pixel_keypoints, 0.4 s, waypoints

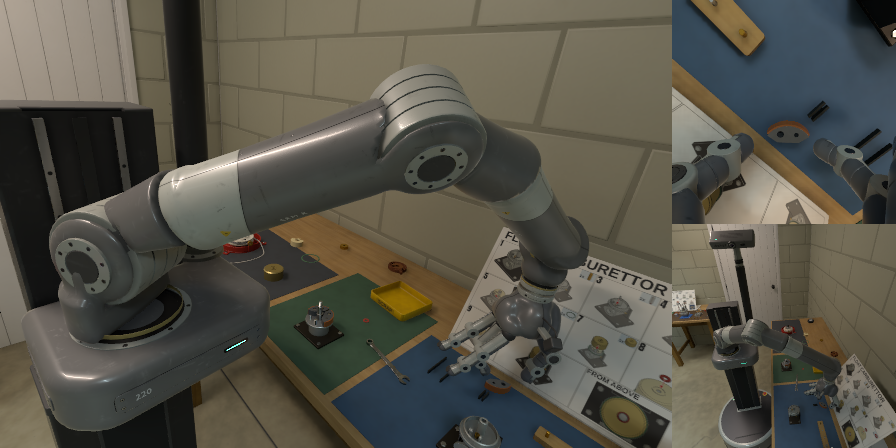R 341 289 705, -11 92 37, -99 -14 6, 60, tips 0 -43 176, 30 114 166, 0 40 178, -30 122 159. Base. Camera 1418, 8 -92 -37

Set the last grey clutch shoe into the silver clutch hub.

R681649512684727512642716512t500499500i500506495m500500500r500503497 B500500500
